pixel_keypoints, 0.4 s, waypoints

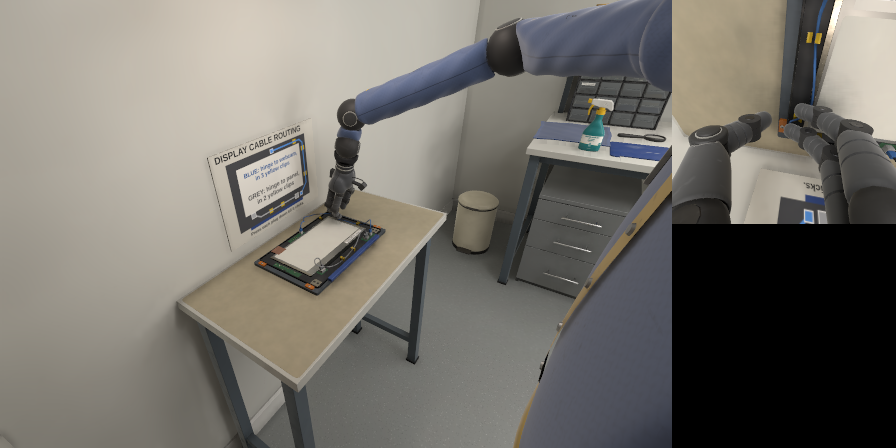R 11 -55 1246, -9 70 71, -56 55 -61, 22, tips 0 -28 176, 15 23 178, -15 11 178. Base. Camera 1468, -5 -85 -52

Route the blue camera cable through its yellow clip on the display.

R505434497504469495500477500t500500500i500493501 B500500500
